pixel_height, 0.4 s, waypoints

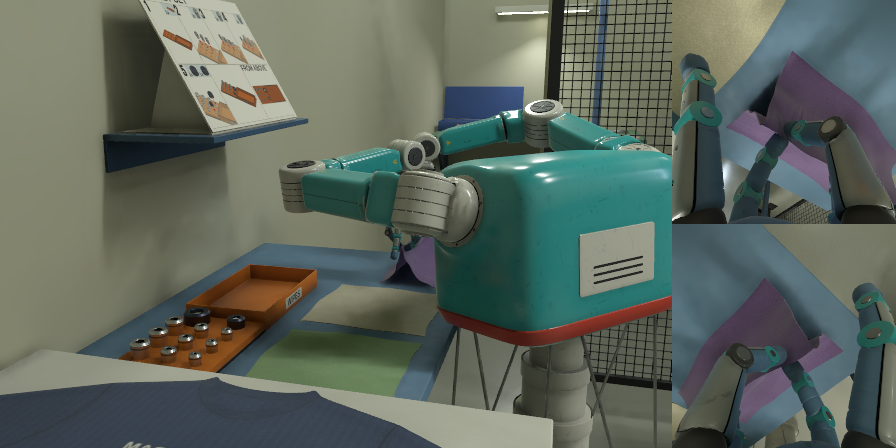R 221 406 1736, 0 100 0, 92 0 -40, 0, tips 0 -6 121, 75 0 122, 0 7 121, -80 0 120. L 156 405 1560, 1 100 0, -92 1 39, 0, tips 0 9 120, 80 0 120, 0 -4 119, -76 0 122. Base. Camera 488, 0 22 98, 100 1 0

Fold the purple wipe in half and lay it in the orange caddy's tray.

R423220106500476500500t500509495i500500500m500486492r497500498 L404237106499476501500t500493496i503500498m500511493r500500500 B501500500
